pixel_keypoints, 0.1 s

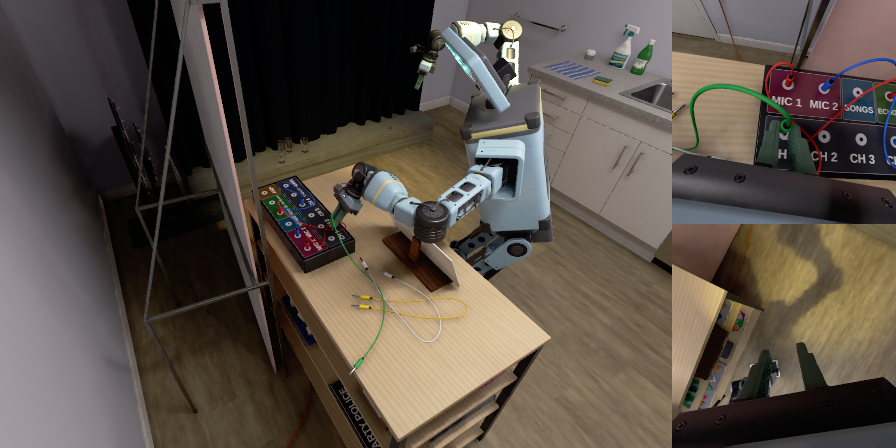R 387 -656 1839, -23 66 71, 36 -62 69, 33. L -7 -9 1408, -51 78 37, -41 -60 69, 13. Base. Camera 1086, 0 -75 -66

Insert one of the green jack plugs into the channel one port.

R591255500 L515465513496501510498506516 B500500500
